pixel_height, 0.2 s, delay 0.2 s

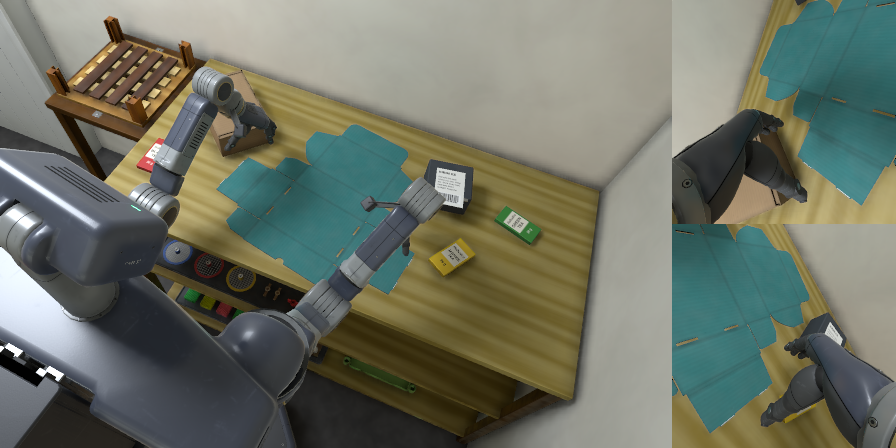R 227 955 581, 10 97 -22, 9 21 97, 96, tips 15 -12 123, 21 106 124, 4 106 125, -13 107 122, -28 104 102. L -163 956 837, -24 97 1, -86 -21 -47, 96, tips 15 12 123, 21 -106 124, 4 -106 125, -13 -107 122, -28 -104 102. Base. Camera 1053, 6 85 53, 100 -7 0

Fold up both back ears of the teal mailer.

R402240052t500500500 L251153052500500500500 B500500500
